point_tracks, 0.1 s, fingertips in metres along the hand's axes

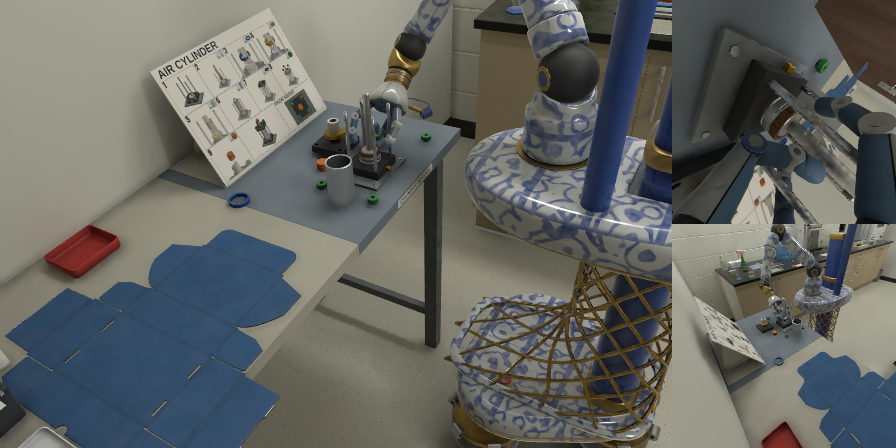R 86 -181 1358, -35 93 -12, -41 -27 -87, 60, tips 0 28 103, 37 21 146, -37 21 146. Base. Camera 1580, -10 -78 -61
0: (390.4, 96.3, 1.373)
1: (378.7, 150.3, 1.393)
2: (366.2, 136.9, 1.323)
3 thumb: (0.000, 0.028, 0.103)
4 index: (0.037, 0.021, 0.146)
5 middle: (-0.037, 0.021, 0.146)
base: (0.000, 0.000, 0.000)

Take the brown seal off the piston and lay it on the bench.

0: (391.0, 101.9, 1.381)
1: (379.4, 155.6, 1.403)
2: (366.9, 142.8, 1.333)
3 thumb: (0.000, 0.029, 0.102)
4 index: (0.038, 0.021, 0.147)
